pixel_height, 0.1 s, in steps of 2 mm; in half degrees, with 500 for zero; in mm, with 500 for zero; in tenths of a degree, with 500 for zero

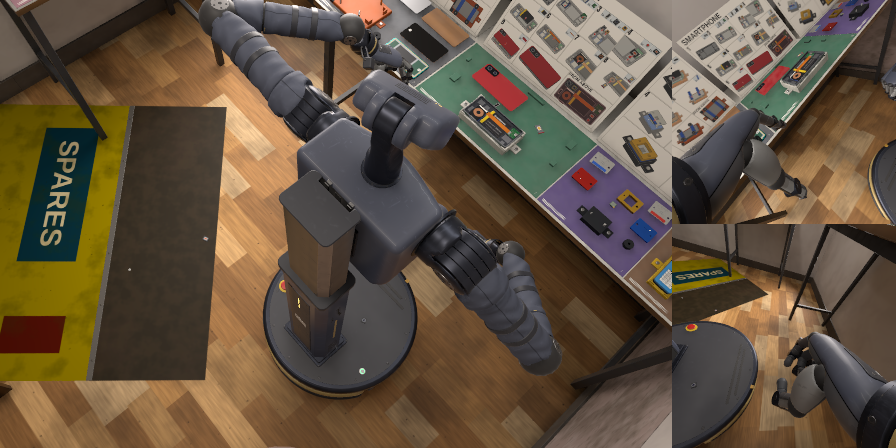R 397 1567 592, -32 94 -12, -38 -1 93, 10, tips 17 29 106, 18 64 108, 7 43 75, -10 40 66, -21 39 60. L 187 1266 964, 4 99 -16, -97 0 -25, 96, tips 15 11 123, 23 -99 126, 6 -104 125, -10 -41 66, -22 -39 59. Base. Camera 2164, 3 92 40, 100 -4 0

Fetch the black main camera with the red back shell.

R450253299500500500501t500500500i500501500m500500500r499500500l501500500 L399084448501495501491t500493501i501499499m500505500r500500500l500500500 B500500500
